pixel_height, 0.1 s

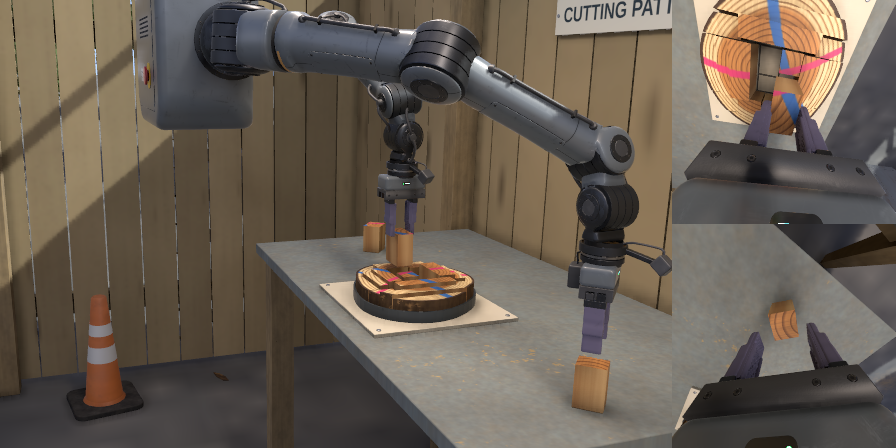R 408 406 1051, 0 100 0, -45 0 -90, 62. L 147 352 1555, 0 100 1, -94 0 -34, 36. Base. Camera 520, 0 21 98, 100 -1 0

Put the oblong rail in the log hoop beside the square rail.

R594339111 L399230165499500501492 B500500500
